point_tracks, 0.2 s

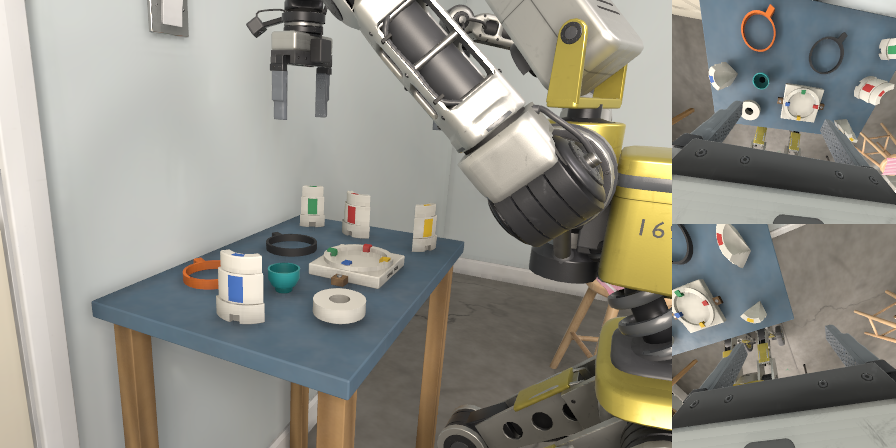R 246 -223 1079, -3 96 27, 51 -21 83, 110. L -57 -190 822, -3 96 27, 51 -21 84, 110. Base. Camera 333, 4 -96 -27
0: (451.5, 65.4, 1.048)
1: (436.4, 123.6, 1.025)
2: (455.1, 121.2, 1.134)
10: (302.3, 34.1, 0.789)
11: (321.6, 109.4, 0.876)
12: (277.8, 111.1, 0.767)
base: (0.000, 0.000, 0.000)

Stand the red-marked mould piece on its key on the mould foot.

0: (451.9, 65.3, 1.047)
1: (436.7, 123.5, 1.025)
2: (455.3, 121.1, 1.133)
10: (302.7, 33.9, 0.789)
11: (321.8, 109.3, 0.876)
12: (278.1, 110.9, 0.767)
base: (0.017, 0.001, 0.071)
